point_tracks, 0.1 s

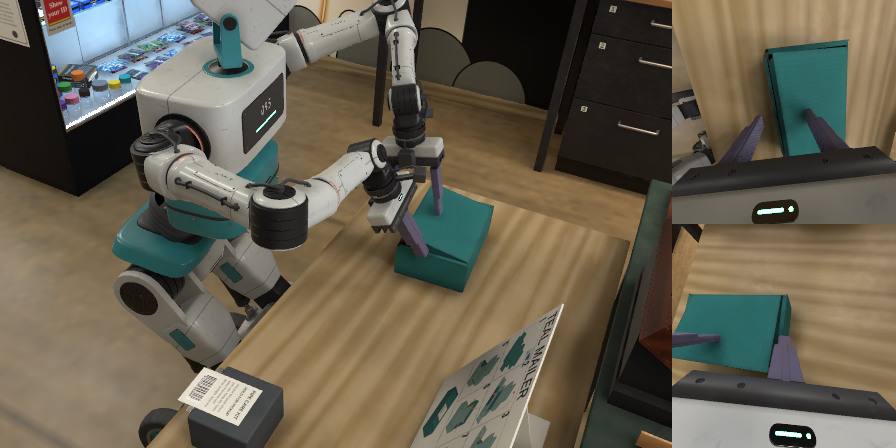R 177 55 1363, 47 70 54, -42 71 -56, 0. L 188 -38 1470, 18 84 51, 90 7 -44, 78. Base. Camera 939, 4 -80 -60
0: (395.9, 208.4, 1.297)
1: (421.3, 245.7, 1.368)
2: (418.0, 252.7, 1.357)
10: (412.0, 159.0, 1.408)
11: (439.4, 207.7, 1.448)
12: (397.8, 205.0, 1.491)
base: (0.000, 0.000, 0.000)

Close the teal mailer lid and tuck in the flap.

0: (395.8, 211.0, 1.301)
1: (420.6, 248.5, 1.372)
2: (417.3, 255.5, 1.361)
10: (413.7, 163.4, 1.413)
11: (438.3, 212.7, 1.457)
12: (396.9, 207.9, 1.497)
